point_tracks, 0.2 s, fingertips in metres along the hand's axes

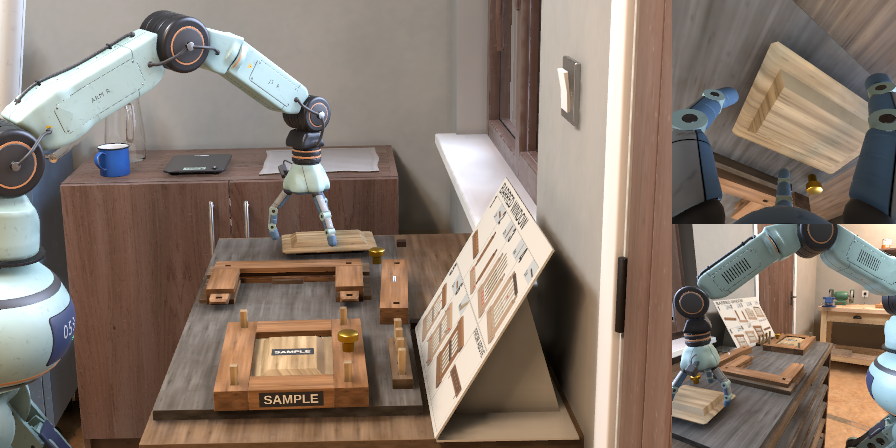R -61 18 2311, -1 97 26, 100 -1 7, 142, tips 0 -64 147, 83 48 140, -83 48 140. Base. Camera 672, -2 -97 -26
0: (305.5, 175.2, 2.280)
1: (266.3, 232.3, 2.305)
2: (344.5, 231.3, 2.317)
3 thumb: (0.000, -0.064, 0.147)
4 index: (0.083, 0.048, 0.140)
5 middle: (-0.083, 0.048, 0.140)
base: (0.000, 0.000, 0.000)

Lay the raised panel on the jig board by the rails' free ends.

0: (305.6, 183.1, 2.285)
1: (266.6, 240.1, 2.310)
2: (344.6, 238.9, 2.321)
3 thumb: (0.000, -0.062, 0.146)
5 middle: (-0.082, 0.047, 0.140)
